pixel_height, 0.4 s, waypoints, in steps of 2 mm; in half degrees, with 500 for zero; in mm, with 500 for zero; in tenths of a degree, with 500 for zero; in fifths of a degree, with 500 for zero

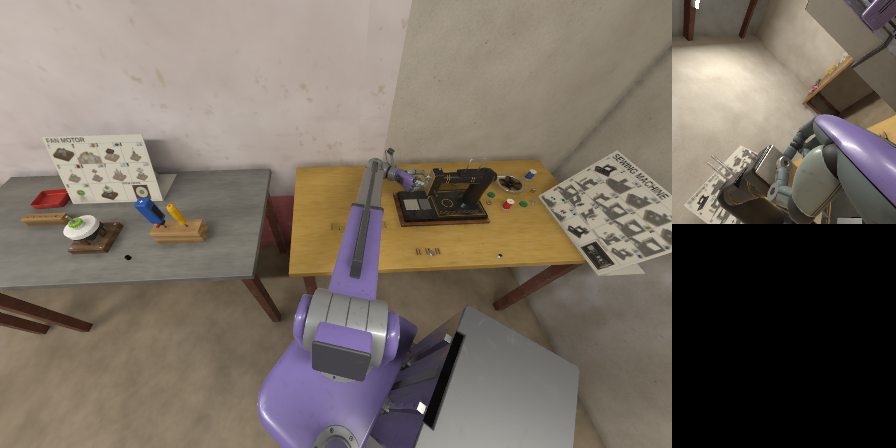R 380 671 740, 100 0 10, 10 -9 -99, 0, tips 18 34 104, 19 61 104, 7 33 70, -8 29 64, -16 32 56. Base. Head -55 53. Camera 1669, 0 80 60, 100 0 0

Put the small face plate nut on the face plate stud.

R431176499500501500501t501504497i501493497m500500500r500500499l501500501 B500501500
